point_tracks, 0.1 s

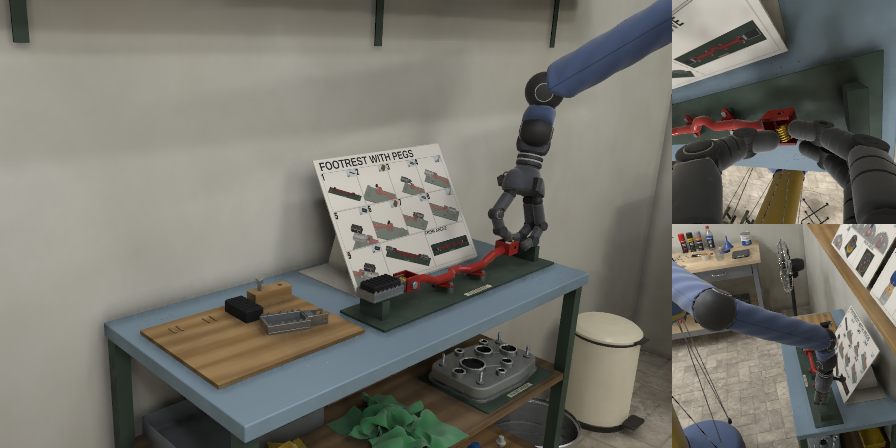R 412 39 1589, -22 98 -1, 86 20 47, 16, tips 0 -17 159, 15 14 161, -15 30 173. Camera 1370, 3 -96 -28
0: (521.8, 189.9, 1.591)
1: (504.9, 238.2, 1.581)
2: (516.3, 241.1, 1.598)
3: (0.000, -0.017, 0.159)
4: (0.015, 0.014, 0.161)
5: (-0.015, 0.030, 0.173)

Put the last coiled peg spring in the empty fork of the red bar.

0: (521.8, 189.9, 1.591)
1: (504.2, 238.0, 1.580)
2: (517.0, 241.3, 1.599)
3: (0.000, -0.021, 0.159)
4: (0.015, 0.017, 0.161)
5: (-0.015, 0.030, 0.172)
